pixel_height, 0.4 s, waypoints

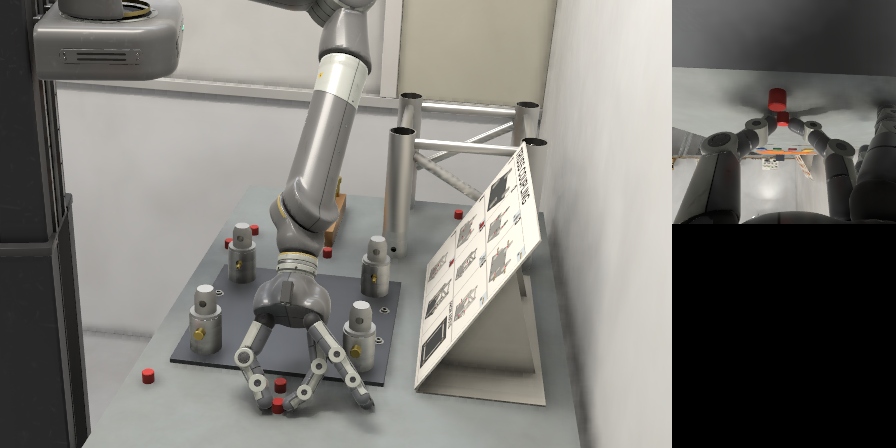R -50 752 1083, -8 74 -66, 99 -2 -14, 13, tips 0 -21 176, 30 120 161, 0 15 177, -30 119 162. Base. Camera 775, 2 41 91, 100 -4 0

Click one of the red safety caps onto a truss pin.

R279392028500500500487t500503499i500487509m500497499r500487509 B500500500
